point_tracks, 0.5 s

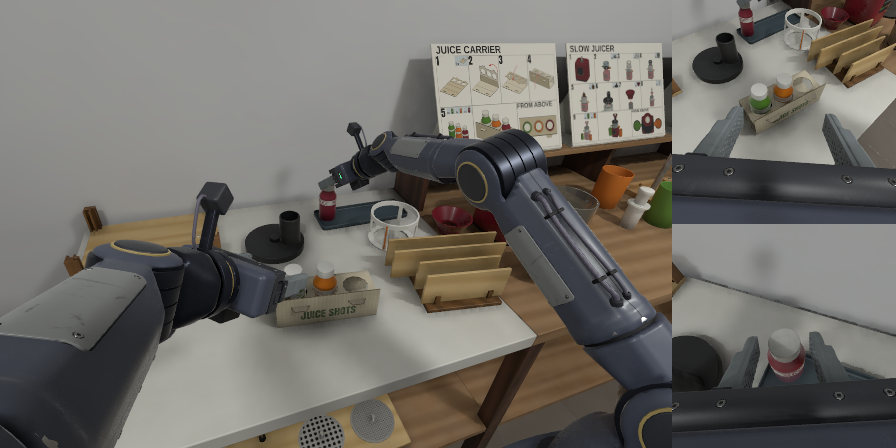R -12 -112 965, -58 19 79, 71 -37 61, 50. L -88 64 499, 32 4 95, 91 27 -32, 80. Base. Camera 569, 5 -83 -56
0: (359.4, 166.1, 0.870)
1: (320.7, 184.5, 0.944)
2: (339.7, 176.6, 0.986)
10: (214.0, 279.5, 0.386)
11: (302.6, 282.0, 0.483)
12: (239.7, 259.0, 0.515)
base: (0.000, 0.000, 0.000)

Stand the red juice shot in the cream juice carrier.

0: (356.6, 169.4, 0.880)
1: (318.5, 187.3, 0.954)
2: (337.4, 179.3, 0.996)
10: (213.9, 279.6, 0.386)
11: (302.5, 282.1, 0.483)
12: (239.7, 259.0, 0.515)
